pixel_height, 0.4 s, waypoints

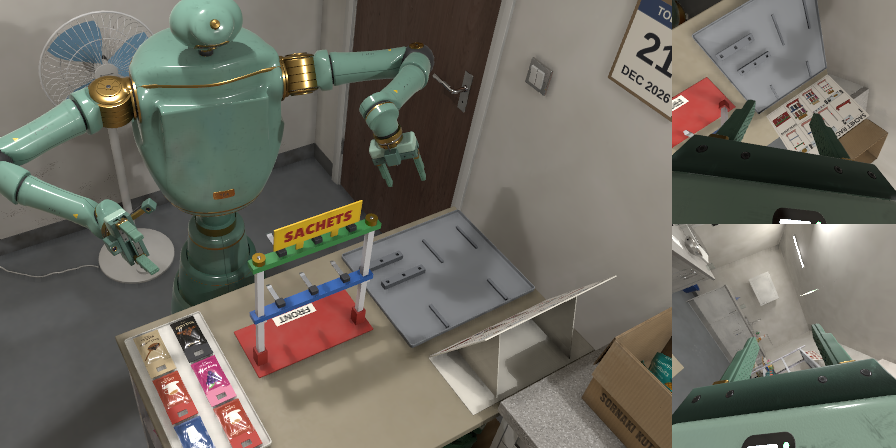R -321 1083 986, 59 -31 -75, -29 -94 17, 75. L 252 1156 1348, 42 90 -7, 89 -43 -15, 77. Base. Camera 1543, 5 70 71, 100 -7 0

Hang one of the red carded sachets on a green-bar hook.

R152295345560520478500 L405177387 B500500500
